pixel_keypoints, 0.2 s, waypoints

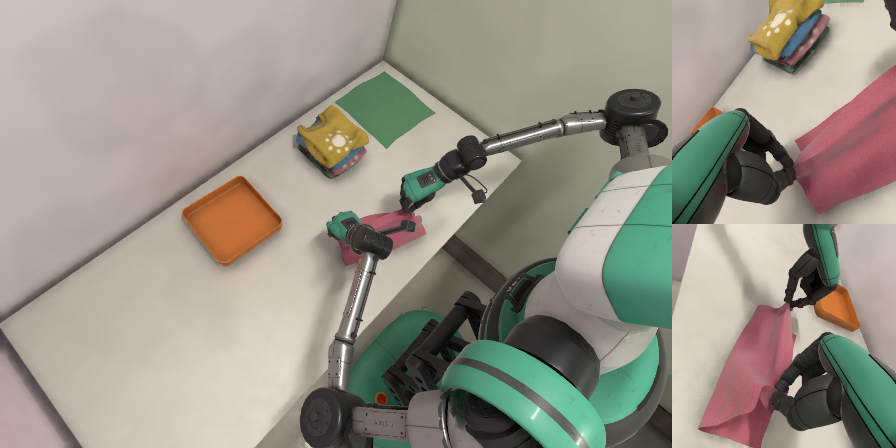R 197 -40 1052, -11 45 89, -95 22 -23, 0, tips 15 40 123, 17 54 124, 6 45 63, -10 43 56, -22 42 51. L 29 38 1014, -9 47 88, 40 83 -40, 0, tips 15 -42 123, 17 -54 124, 7 -45 63, -10 -43 56, -22 -42 51. Base. Camera 992, 10 -46 -88

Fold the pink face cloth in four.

R589443487579478488572480488t503525488i505476487m500499501r500500500l500500500 L518489488514528489511518489t504475488i505525487m500500500r500500500l500500501 B500500500
